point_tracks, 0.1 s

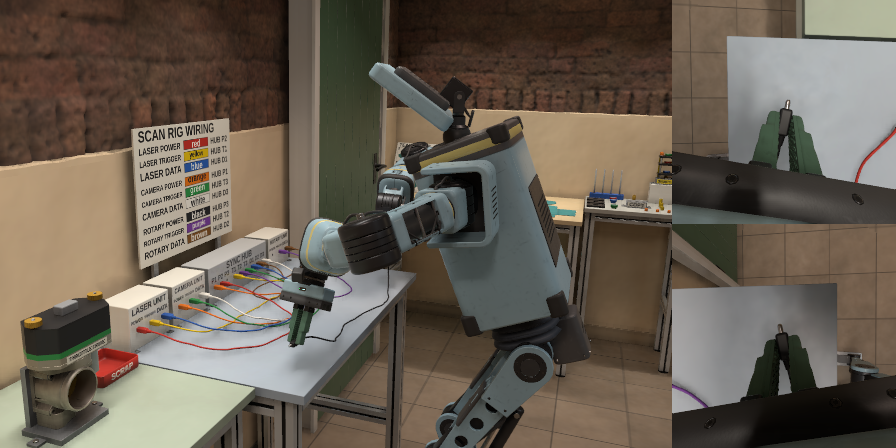R 171 108 2043, 6 79 61, 99 5 -16, 12. L -87 251 1413, -24 96 -13, -83 -13 54, 12. Base. Camera 1454, 1 -97 -23
0: (388.3, 227.2, 1.970)
1: (383.9, 256.5, 2.046)
2: (393.8, 257.1, 2.040)
10: (308.9, 283.9, 1.429)
11: (289.8, 335.5, 1.421)
12: (301.3, 338.8, 1.404)
base: (0.000, 0.000, 0.000)

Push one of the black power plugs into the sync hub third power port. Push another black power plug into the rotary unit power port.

0: (378.9, 219.9, 1.971)
1: (374.4, 249.6, 2.046)
2: (380.6, 249.8, 2.045)
10: (302.8, 268.8, 1.464)
11: (284.3, 318.7, 1.459)
12: (290.5, 320.9, 1.446)
